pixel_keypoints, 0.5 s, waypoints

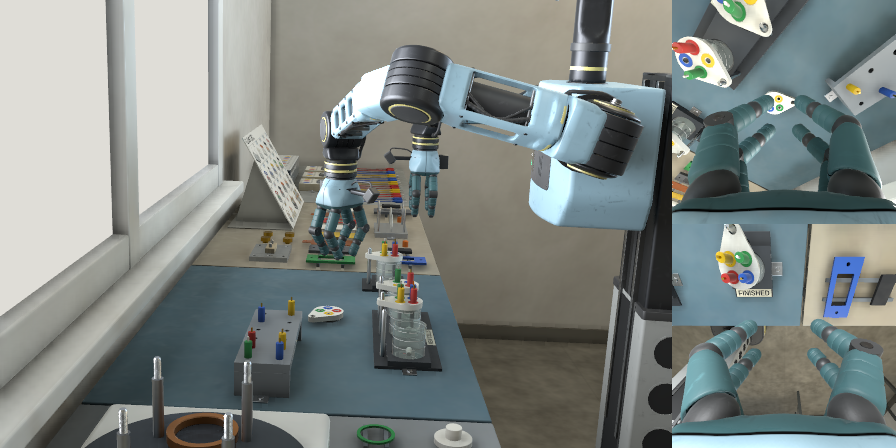R 196 -37 1752, -3 98 22, 2 -22 98, 55, tips 18 -35 131, 19 35 131, -19 36 131, -19 -35 131. L 5 45 1425, -2 97 22, -73 14 -67, 20, tips 19 18 131, 19 -18 131, -19 -18 131, -19 18 131. Base. Camera 1313, 3 -98 -22

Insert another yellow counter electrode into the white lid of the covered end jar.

R587396500585479502583470498i500500500m500500500r500500500 L451488458442588461458584456t500500500i500500501m500500500r500499500 B501500500
